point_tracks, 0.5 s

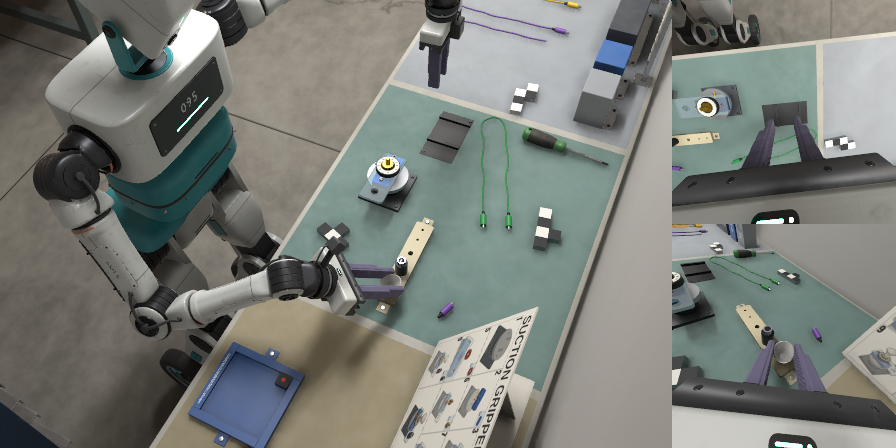R 112 117 1371, 77 7 63, 38 74 -55, 35. L 223 -327 1505, 7 57 82, 41 -76 50, 35. Base. Camera 1243, -6 -57 -82
0: (344.9, 279.9, 1.296)
1: (385.0, 270.6, 1.387)
2: (396.5, 292.2, 1.356)
10: (439.5, 30.7, 1.407)
11: (440.6, 66.4, 1.519)
12: (432.3, 82.6, 1.492)
base: (0.000, 0.000, 0.000)

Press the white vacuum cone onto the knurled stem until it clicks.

0: (344.7, 278.6, 1.292)
1: (385.7, 270.6, 1.381)
2: (395.8, 289.5, 1.354)
